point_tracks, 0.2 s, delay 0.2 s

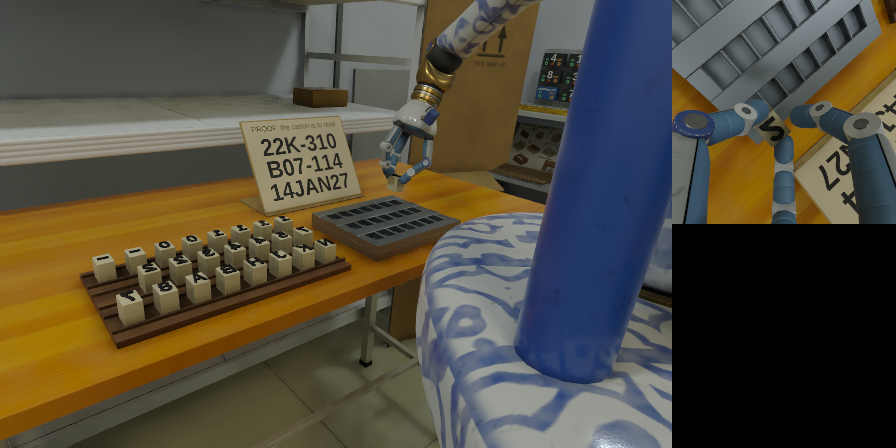R 118 -103 890, -38 92 11, -85 -40 34, 24, tips 0 -23 146, 13 7 143, -20 11 146. Base. Camera 315, 5 -93 -37
0: (416.7, 116.8, 0.877)
1: (402.7, 176.3, 0.882)
2: (383.2, 168.5, 0.897)
3: (0.000, -0.023, 0.146)
4: (0.013, 0.007, 0.143)
5: (-0.020, 0.011, 0.146)
base: (0.000, 0.000, 0.000)

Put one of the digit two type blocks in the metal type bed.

0: (415.8, 132.0, 0.886)
1: (399.0, 189.5, 0.895)
2: (386.3, 184.3, 0.903)
3: (0.000, -0.017, 0.144)
5: (-0.015, 0.004, 0.143)
